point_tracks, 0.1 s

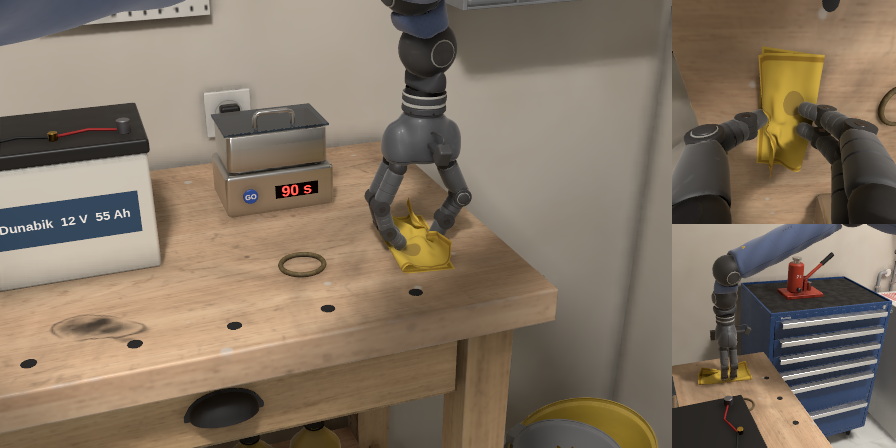R 115 9 1194, -2 91 42, -97 8 -22, 38, tips 0 -33 176, 15 28 178, -15 28 178. Camera 546, -2 -90 -43
0: (419.7, 150.3, 1.144)
1: (433.6, 227.4, 1.200)
2: (395.0, 230.5, 1.188)
3: (0.000, -0.033, 0.176)
4: (0.015, 0.028, 0.178)
5: (-0.015, 0.028, 0.178)

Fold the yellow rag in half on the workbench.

0: (420.8, 151.8, 1.145)
1: (430.1, 229.2, 1.200)
2: (399.9, 231.5, 1.190)
3: (0.000, -0.025, 0.174)
4: (0.015, 0.021, 0.176)
5: (-0.015, 0.021, 0.176)
